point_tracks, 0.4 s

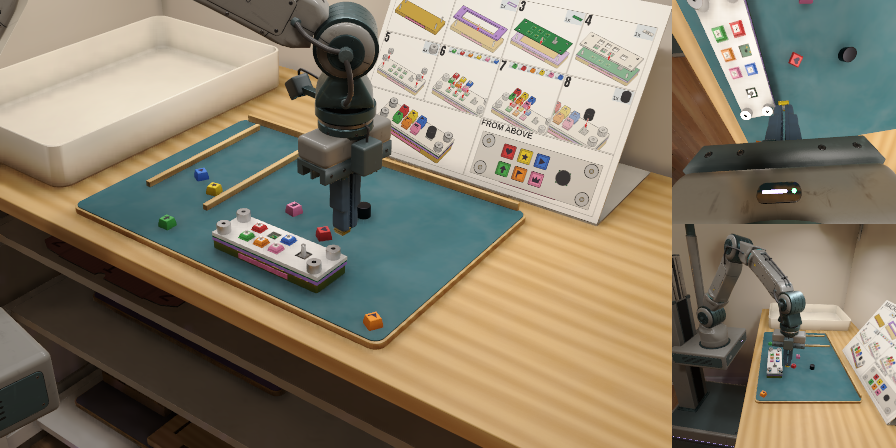R 11 -8 1122, 0 86 51, 71 -36 61, 3. Camera 1428, 0 -86 -52
0: (344.5, 126.4, 1.060)
1: (337.4, 220.1, 1.115)
2: (350.6, 213.3, 1.129)

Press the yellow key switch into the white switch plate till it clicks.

0: (276.2, 118.9, 1.078)
1: (273.5, 211.5, 1.133)
2: (284.2, 205.1, 1.147)
